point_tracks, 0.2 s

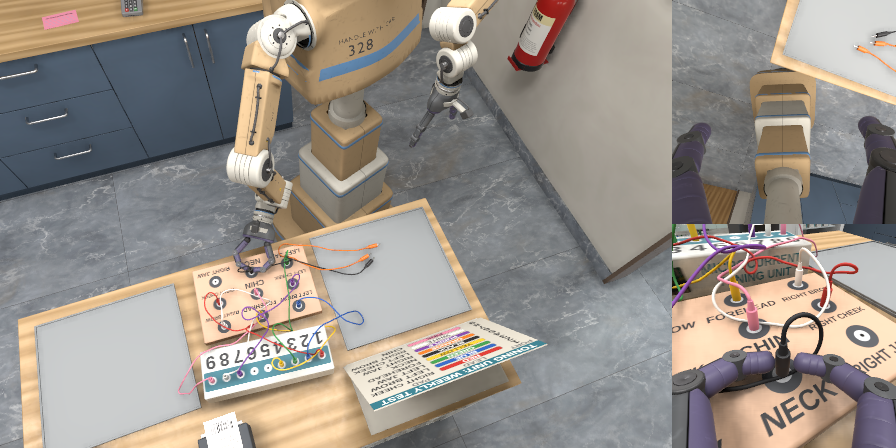R -246 138 1357, -22 97 -10, -97 -21 8, 14, tips 0 -16 130, 0 15 130. L 255 -250 1242, -3 48 88, -76 55 -33, 126, tips 0 75 146, 0 -74 147. Base. Camera 1310, 3 -48 -88
0: (258.9, 230.5, 1.369)
1: (254.7, 272.6, 1.355)
2: (243.2, 269.9, 1.358)
3: (0.000, -0.016, 0.130)
4: (0.000, 0.015, 0.130)
10: (443.3, 94.6, 1.137)
11: (412.7, 141.2, 1.218)
12: (451.5, 114.0, 1.266)
13: (0.000, 0.075, 0.146)
14: (0.000, -0.074, 0.147)
base: (0.000, 0.000, 0.000)

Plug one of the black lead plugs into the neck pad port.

0: (258.9, 230.5, 1.369)
1: (253.7, 272.3, 1.356)
2: (244.3, 270.2, 1.358)
3: (0.000, -0.013, 0.130)
4: (0.000, 0.010, 0.130)
10: (443.3, 94.6, 1.137)
11: (412.8, 141.2, 1.218)
12: (451.6, 114.0, 1.266)
